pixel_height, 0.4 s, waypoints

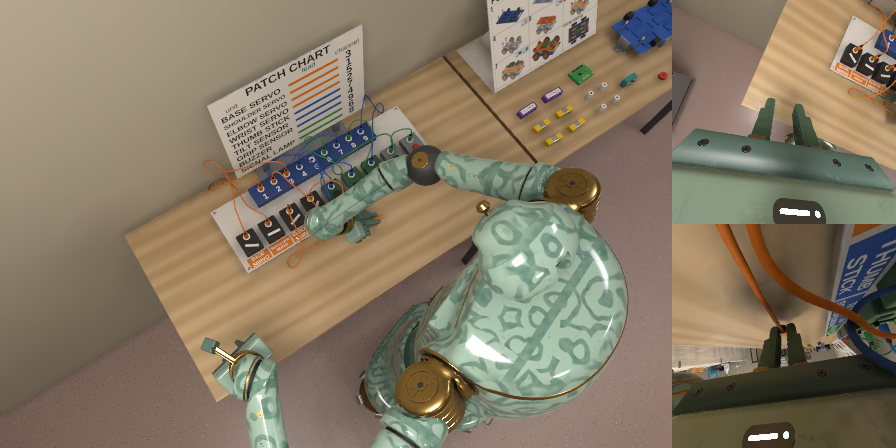R 121 1383 541, 67 67 32, -40 -3 92, 10. L -201 1163 155, -36 87 35, 70 0 72, 26. Base. Camera 1412, 1 93 36, 100 -1 0

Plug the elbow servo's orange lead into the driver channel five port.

R363192128513518544490 L233350249 B500500500
